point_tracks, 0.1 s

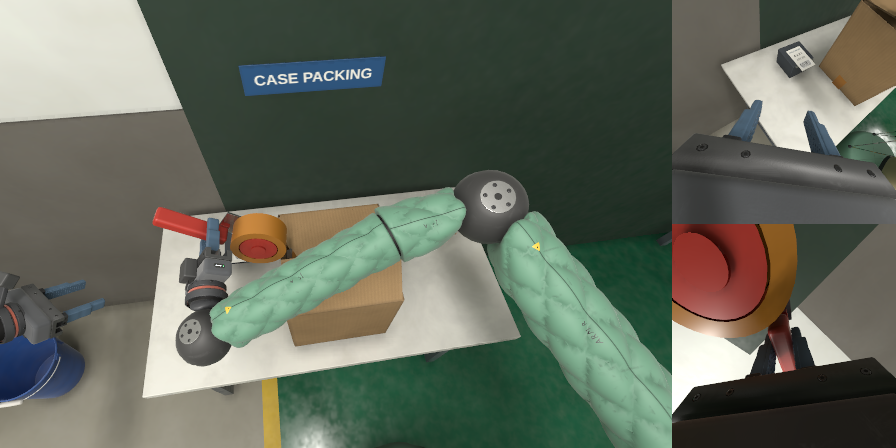R -244 10 669, -16 -84 53, -58 51 64, 22. L -530 152 737, 44 -18 88, 80 52 -30, 59. Camera 1014, 3 -53 -85
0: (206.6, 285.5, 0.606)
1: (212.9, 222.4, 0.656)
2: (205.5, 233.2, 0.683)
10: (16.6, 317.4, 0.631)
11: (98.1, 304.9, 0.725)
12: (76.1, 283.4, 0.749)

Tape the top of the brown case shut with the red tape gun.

0: (200.9, 272.1, 0.592)
1: (205.1, 211.5, 0.648)
2: (201.5, 217.0, 0.661)
10: (26.1, 309.1, 0.620)
11: (108.2, 300.9, 0.712)
12: (86.6, 276.7, 0.738)
